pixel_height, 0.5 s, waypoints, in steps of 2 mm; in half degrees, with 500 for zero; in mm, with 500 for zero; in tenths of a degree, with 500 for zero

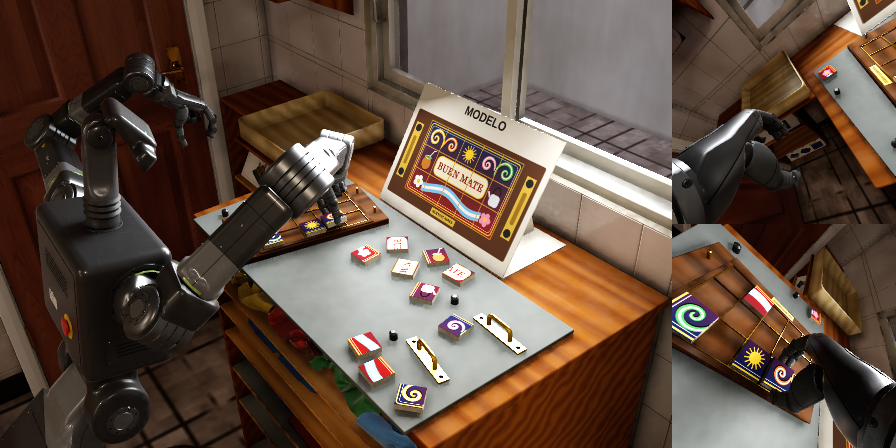R -66 877 1388, 17 98 -6, -37 12 92, 43, tips 15 18 124, 23 77 125, 7 77 126, -10 43 56, -22 42 51. L -399 778 1628, 0 100 0, -78 0 -63, 58, tips 15 -10 125, 24 -83 125, 6 -83 125, -10 -41 66, -22 -39 60. Base. Camera 1811, -4 54 84, 100 7 0

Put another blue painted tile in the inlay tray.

R331215465501500504485t501513498i499493499m500493499r500500500l500500500 L196136517500500500499t500500500i500500500m500500500r500500500l500500500 B500500500
